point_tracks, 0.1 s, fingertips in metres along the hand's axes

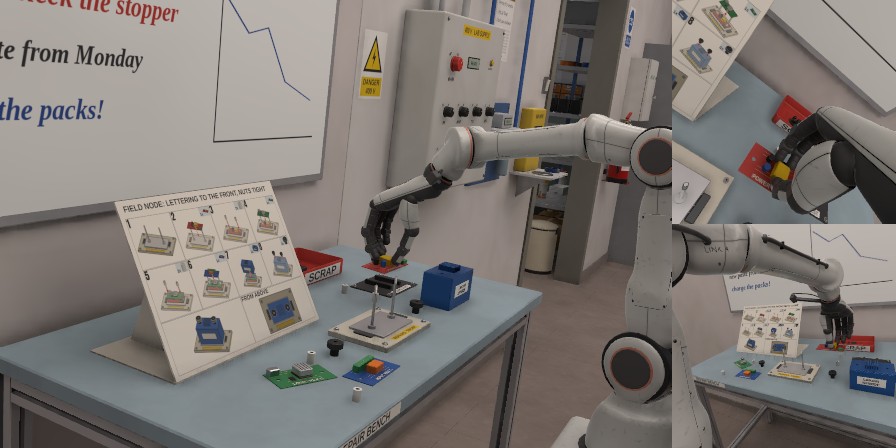R 116 69 1652, -10 97 22, -85 -20 48, 23, tips 21 49 175, 32 93 177, 6 93 175, -18 103 173, -39 106 155. Base. Camera 513, 10 -97 -21
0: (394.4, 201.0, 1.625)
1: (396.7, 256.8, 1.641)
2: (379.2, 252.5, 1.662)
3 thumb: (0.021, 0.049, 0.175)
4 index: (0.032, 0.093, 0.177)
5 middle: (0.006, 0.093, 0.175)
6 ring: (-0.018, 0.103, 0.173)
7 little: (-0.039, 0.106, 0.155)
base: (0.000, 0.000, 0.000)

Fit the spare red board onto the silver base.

0: (395.4, 197.3, 1.574)
1: (395.0, 254.2, 1.592)
2: (383.0, 251.4, 1.606)
3 thumb: (0.022, 0.061, 0.172)
4 index: (0.032, 0.087, 0.175)
5 middle: (0.005, 0.088, 0.173)
